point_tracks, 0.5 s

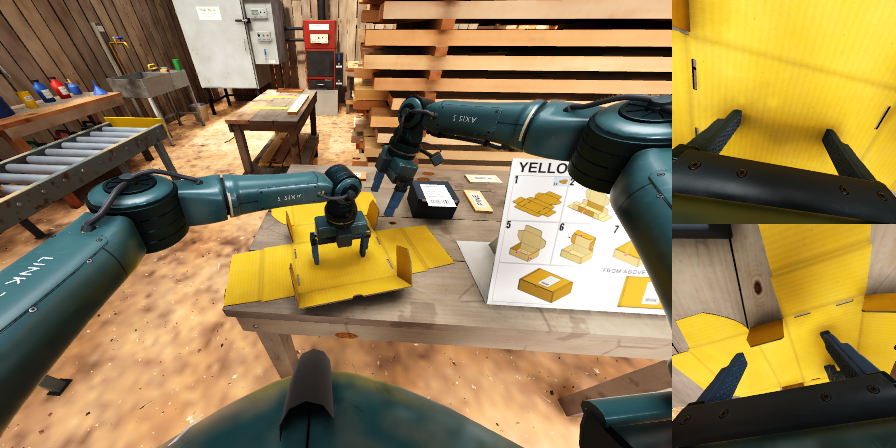R 120 -66 585, -23 77 60, 16 64 -75, 104. L 10 80 569, 0 75 66, 98 -14 16, 109. Base. Camera 449, 0 -75 -66
0: (399.4, 153.9, 0.513)
1: (374.0, 185.5, 0.632)
2: (389.0, 211.9, 0.538)
10: (339.7, 218.3, 0.489)
11: (363.1, 250.3, 0.579)
12: (313.8, 258.5, 0.559)
base: (0.000, 0.000, 0.000)

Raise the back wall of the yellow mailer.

0: (392.0, 158.3, 0.546)
1: (368.2, 187.5, 0.663)
2: (383.8, 212.9, 0.572)
10: (339.7, 224.6, 0.501)
11: (361.7, 255.8, 0.591)
12: (312.8, 263.2, 0.568)
